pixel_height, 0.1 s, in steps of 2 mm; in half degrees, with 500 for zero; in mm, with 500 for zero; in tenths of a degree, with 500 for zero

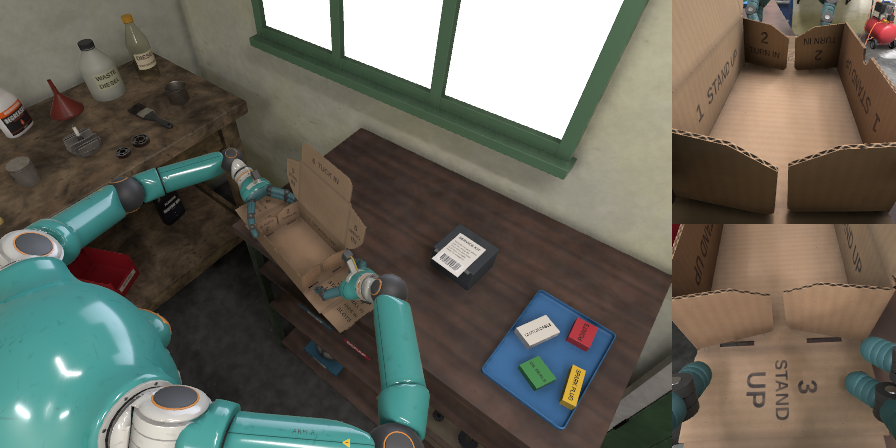R -33 869 583, -46 66 59, 79 0 61, 85, tips 0 -53 145, 12 53 146, -12 46 147. L -192 869 784, 61 31 -73, -77 1 -64, 126, tips 0 79 143, 12 -78 144, -12 -78 145. Base. Camera 1735, -3 75 66, 100 4 0

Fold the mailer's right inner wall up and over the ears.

R337279433499499500493t500505500i500495501m500501500 L279221428501501500499t500475508i500519506m500522507
